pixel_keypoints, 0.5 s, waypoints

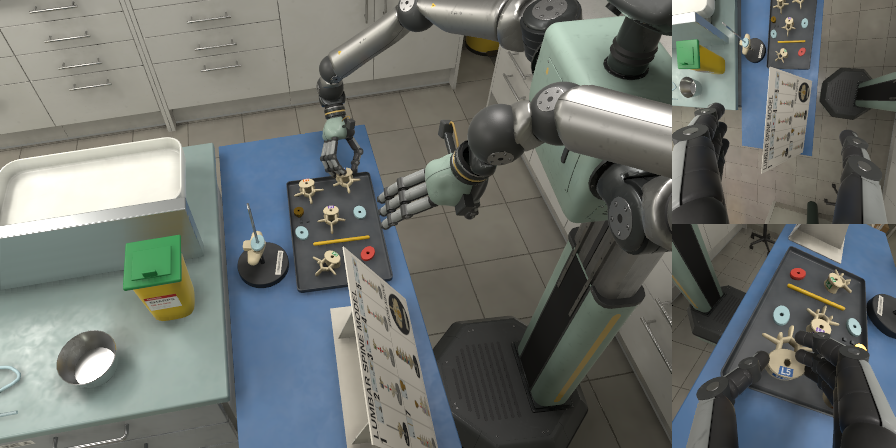R 29 -156 1627, 19 98 9, -86 21 -47, 29, tips 0 -26 145, 23 21 146, 0 21 145, -23 29 147. L 152 -21 935, -24 40 89, 97 2 25, 126, tips 0 76 145, 23 -74 147, 0 -74 147, -23 -74 147. Base. Camera 1274, -4 -61 -79

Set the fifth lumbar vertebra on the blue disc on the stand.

R493344424490412421478409432t500506498i500500499m500500500r500490498 L622428500 B500500500
